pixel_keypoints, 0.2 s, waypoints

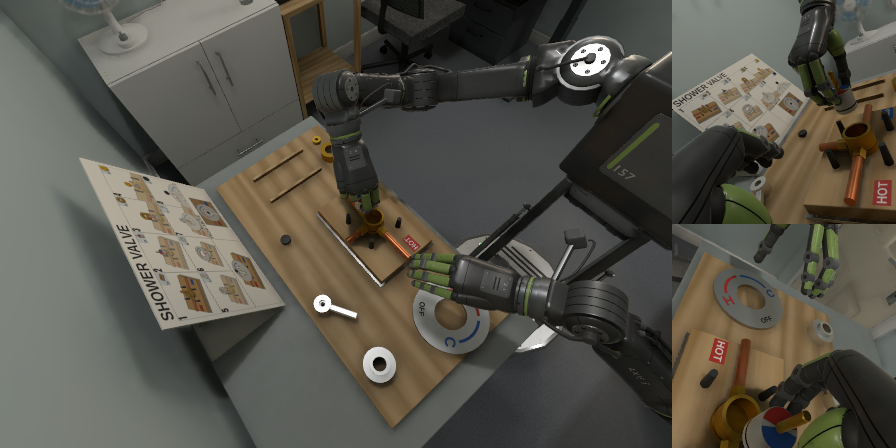R 59 -60 675, 7 44 89, 30 85 -44, 30, tips 15 24 124, 25 69 126, 6 69 125, -10 43 56, -22 42 51. L 201 90 584, -26 15 95, 90 39 19, 96, tips 15 12 123, 21 -106 124, 4 -106 125, -13 -107 122, -28 -104 102. Camera 720, -7 -46 -88

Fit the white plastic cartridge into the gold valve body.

R538425520532464511540482521t503527491i498486496m500487495r500500500l500500500 L653570500631586500580553500
